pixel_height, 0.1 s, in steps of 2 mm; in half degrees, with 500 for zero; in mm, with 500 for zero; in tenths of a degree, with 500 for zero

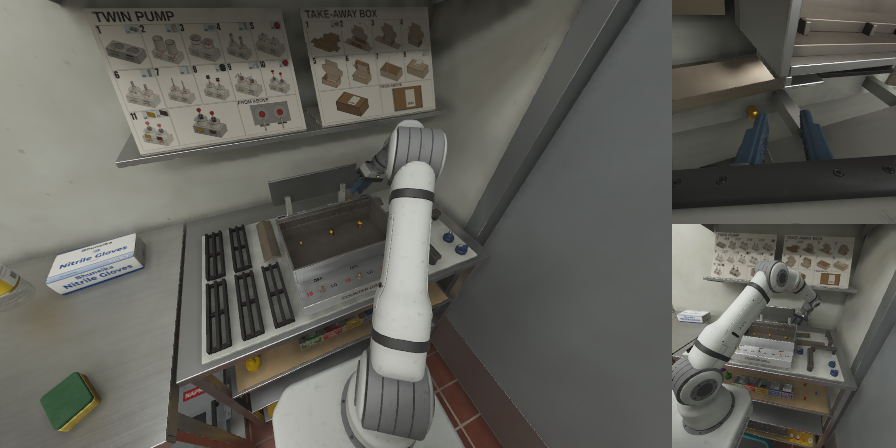R 81 529 756, -53 84 8, -73 -40 -55, 32. Base. Camera 1542, 0 68 73, 100 0 0

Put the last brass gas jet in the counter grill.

R357191497521468502500 B500500500
